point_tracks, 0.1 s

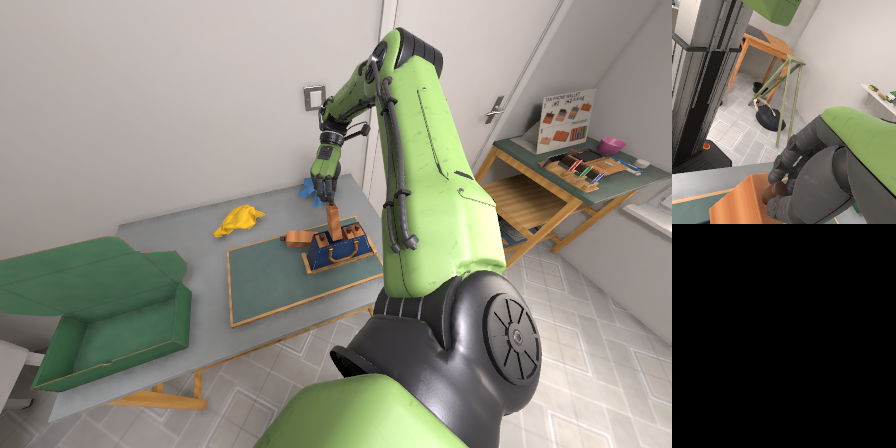R -17 -78 636, 3 78 62, -38 59 -71, 7, tips 15 35 124, 25 59 125, 6 55 125, -10 43 55. Base. Head -49 49. Camera 728, 0 -66 -75
0: (326.9, 154.7, 0.562)
1: (331.1, 193.3, 0.646)
2: (327.2, 198.1, 0.627)
3: (0.015, 0.035, 0.124)
4: (0.025, 0.059, 0.125)
5: (0.006, 0.055, 0.125)
6: (-0.010, 0.043, 0.055)
base: (0.000, 0.000, 0.000)
head: (-0.850, 0.850)

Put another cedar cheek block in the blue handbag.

0: (326.8, 161.2, 0.576)
1: (330.4, 198.8, 0.658)
2: (327.6, 202.4, 0.644)
3: (0.018, 0.049, 0.120)
4: (0.022, 0.048, 0.121)
5: (0.006, 0.052, 0.124)
6: (-0.010, 0.042, 0.056)
